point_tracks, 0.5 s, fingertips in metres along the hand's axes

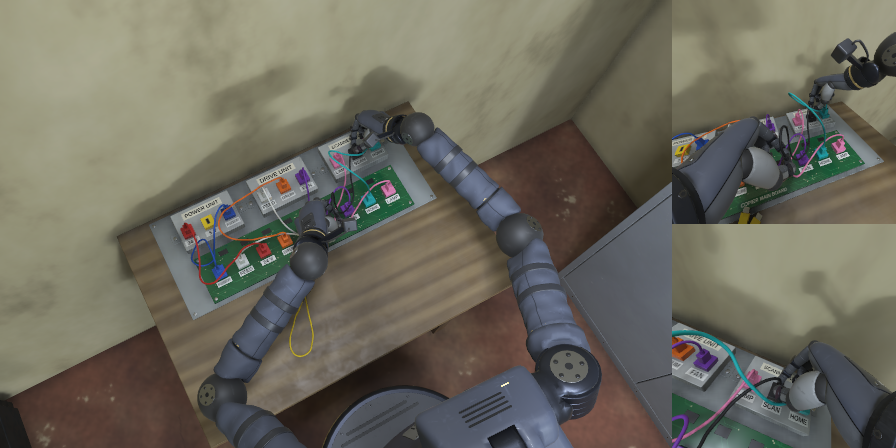R 49 -193 1573, -33 48 82, -47 -83 30, 0, tips 15 37 124, 16 56 125, 6 43 74, -10 40 66, -21 39 59. L 1 -15 1441, 47 4 88, 47 83 -29, 3, tips 17 -35 124, 16 -60 125, 7 -45 62, -10 -43 56, -22 -42 51. Base. Camera 1489, 3 -35 -94
0: (374.0, 113.1, 1.475)
1: (357.3, 146.8, 1.570)
2: (353.4, 140.2, 1.576)
3 thumb: (0.015, 0.037, 0.124)
4 index: (0.016, 0.056, 0.125)
5 middle: (0.006, 0.043, 0.074)
6 ring: (-0.010, 0.040, 0.066)
7 little: (-0.021, 0.039, 0.059)
10: (308.2, 212.9, 1.335)
11: (337.7, 220.3, 1.437)
12: (332.9, 211.9, 1.444)
13 thumb: (0.017, -0.035, 0.124)
14 index: (0.016, -0.060, 0.125)
15 middle: (0.007, -0.045, 0.062)
16 ring: (-0.010, -0.043, 0.056)
17 little: (-0.022, -0.042, 0.051)
base: (0.000, 0.000, 0.000)

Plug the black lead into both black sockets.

0: (374.9, 116.7, 1.493)
1: (358.3, 149.7, 1.588)
2: (354.4, 143.2, 1.593)
3 thumb: (0.016, 0.049, 0.121)
4 index: (0.017, 0.045, 0.121)
5 middle: (0.006, 0.043, 0.070)
6 ring: (-0.010, 0.040, 0.062)
7 little: (-0.021, 0.040, 0.056)
10: (308.1, 212.9, 1.335)
11: (337.4, 219.7, 1.438)
12: (333.2, 212.3, 1.444)
13 thumb: (0.020, -0.069, 0.107)
14 index: (0.023, -0.026, 0.107)
16 ring: (-0.011, -0.044, 0.055)
